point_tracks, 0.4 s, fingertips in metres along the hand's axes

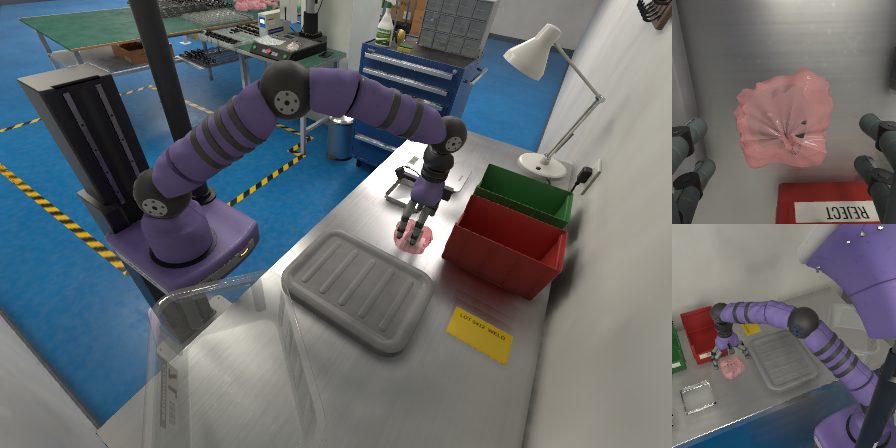R 213 -3 821, -7 72 69, 55 -55 63, 116, tips 18 -66 146, 18 66 147, -18 66 147, -18 -66 147. Camera 623, 7 -72 -69
0: (428.8, 185.1, 0.737)
1: (405.4, 236.6, 0.778)
2: (425.6, 208.2, 0.863)
3 thumb: (0.018, -0.066, 0.146)
4 index: (0.018, 0.066, 0.147)
5 middle: (-0.018, 0.066, 0.147)
6 ring: (-0.018, -0.066, 0.147)

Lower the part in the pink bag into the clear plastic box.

0: (423.8, 198.2, 0.766)
1: (403.6, 244.2, 0.815)
2: (419.7, 221.2, 0.884)
3 thumb: (0.018, -0.052, 0.146)
4 index: (0.018, 0.052, 0.147)
5 middle: (-0.018, 0.052, 0.147)
6 ring: (-0.018, -0.052, 0.147)
